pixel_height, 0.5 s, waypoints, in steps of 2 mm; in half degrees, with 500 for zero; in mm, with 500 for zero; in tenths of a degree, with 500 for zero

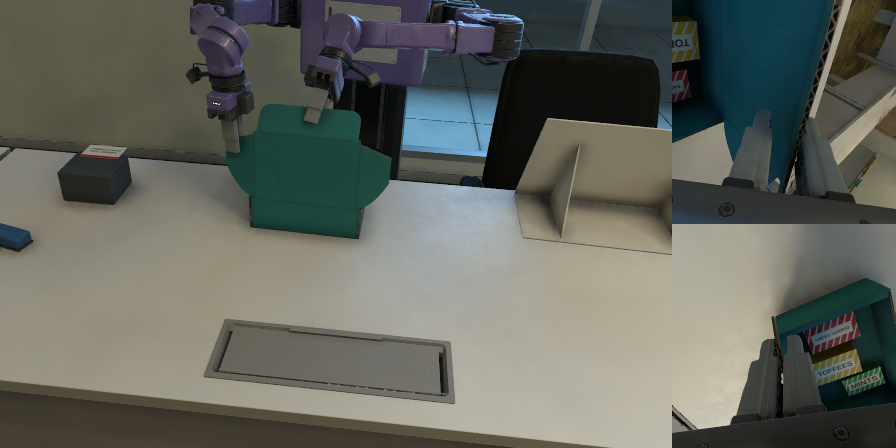R -186 557 1137, 5 100 1, 36 -3 93, 8. L -27 504 1145, -29 66 -69, -11 -74 -66, 23. Base. Camera 1483, 2 55 84, 100 -4 0

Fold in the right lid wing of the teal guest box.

R233143463501501501499 L315129473548500492545 B500500500
